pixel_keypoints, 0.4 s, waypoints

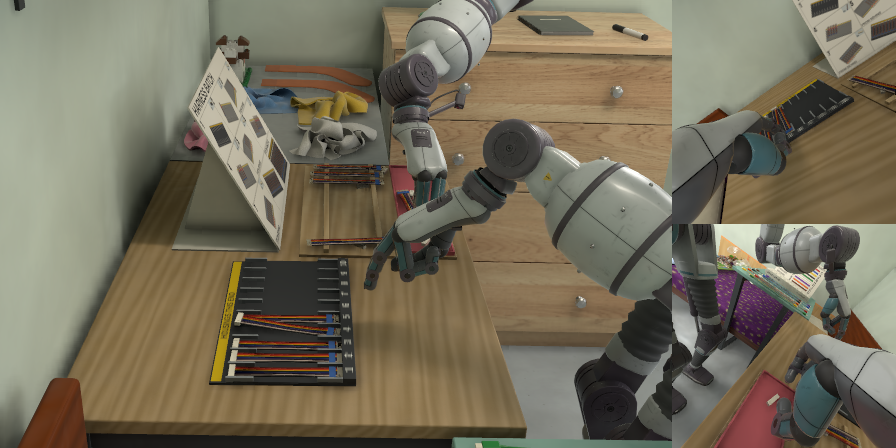R 161 -11 1542, -1 92 39, 8 39 -92, 15, tips 24 33 133, 25 83 136, 9 54 93. L 129 94 1265, -1 91 42, 100 0 2, 0, tips 44 -96 117, 40 -136 150, 7 -50 81. Base. Camera 697, 3 -91 -42

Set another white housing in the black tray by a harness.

R593394504591483504584494502t500500501m500500499 L590483500593594500579594500t500500500i500500500m500500500
